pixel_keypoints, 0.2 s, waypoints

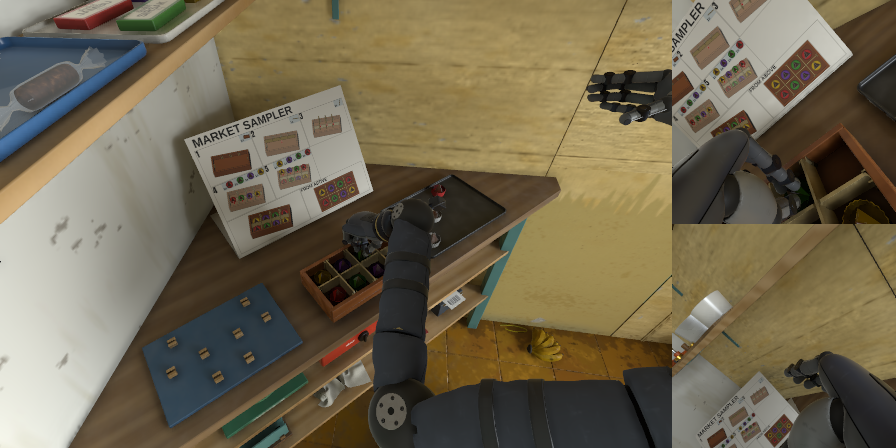R 418 -189 556, -97 7 25, 13 -70 70, 96, tips 15 -12 123, 21 106 124, 4 106 125, -13 107 122, -28 104 102. L 61 56 841, -11 69 72, 60 62 -50, 3, tips 15 -35 125, 23 -51 126, 7 -56 125, -10 -41 61, -21 -40 55. Camera 693, -3 -71 -71

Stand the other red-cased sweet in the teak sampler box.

R863293500 L535477497531540494521526500t500503500i500489500m500495500r500500501l500501503
